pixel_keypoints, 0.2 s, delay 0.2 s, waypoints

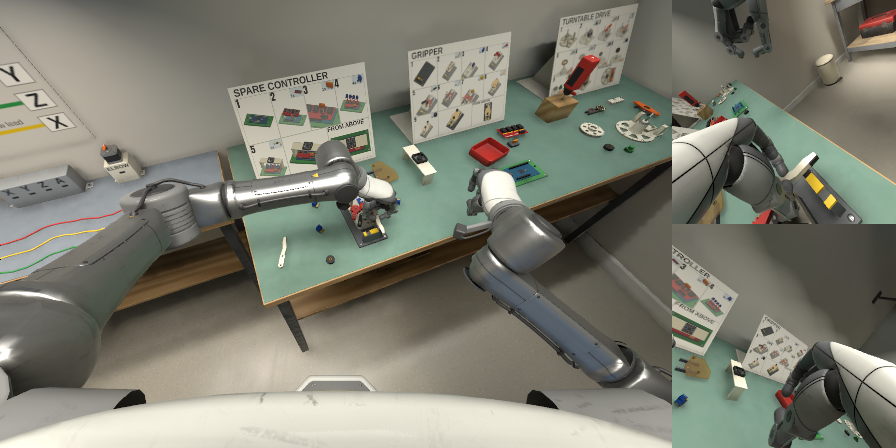R 312 -64 640, 9 9 99, 15 -99 8, 6, tips 17 35 122, 19 67 123, 6 47 80, -11 43 71. L 114 -16 763, 4 58 81, -99 13 -5, 0, tips 18 -39 122, 19 -61 123, 7 -48 69, -11 -46 61. Base. Head 0 55. Camera 1531, 0 -57 -82

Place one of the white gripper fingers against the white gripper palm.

R657438501632463501633451500t500500500i500500500m500500500r500500500 L542445510535492506544489506t500496499i501505497m500500500r500500500 B500500500 E501500
